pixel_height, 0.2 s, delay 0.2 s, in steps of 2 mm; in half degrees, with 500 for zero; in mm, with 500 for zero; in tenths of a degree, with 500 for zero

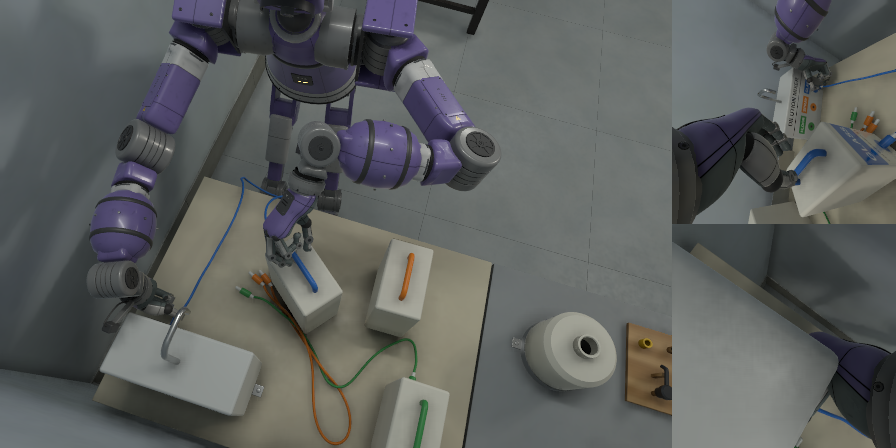R -304 1015 217, 70 69 -19, -62 72 30, 15, tips 18 26 107, 17 67 108, 6 43 74, -10 40 66. L -34 793 294, 29 85 -44, 83 0 55, 31, tips 15 -24 124, 24 -70 125, 6 -70 125, -10 -40 66. Base. Camera 1840, 5 91 41, 100 -5 0

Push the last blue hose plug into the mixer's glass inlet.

R180314411490504529498t499502500i500500500m500500501r500500500 L295251523500500500501t500500500i500500500m500500500r500500501 B500500500
